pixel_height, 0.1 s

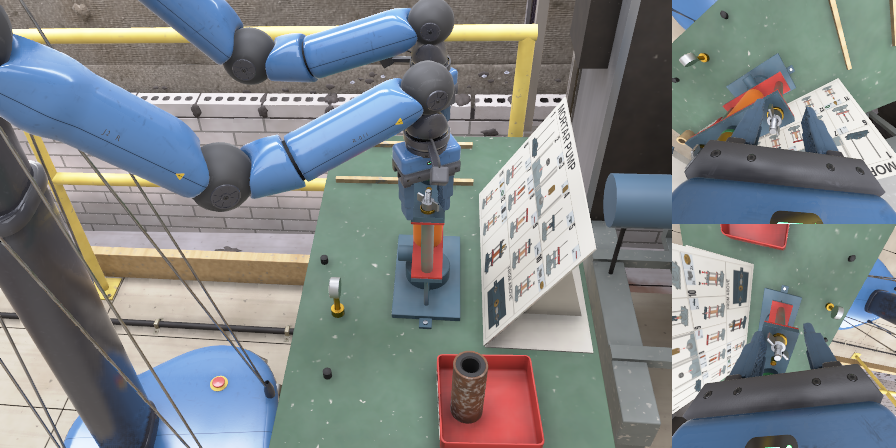R 88 763 844, 0 100 0, -96 0 -30, 53. L 113 763 1039, 0 100 0, 74 0 68, 53. Base. Camera 1048, -5 68 73, 100 8 0

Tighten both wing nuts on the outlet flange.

R427196286500500500460 L430138286501500500460 B500500500
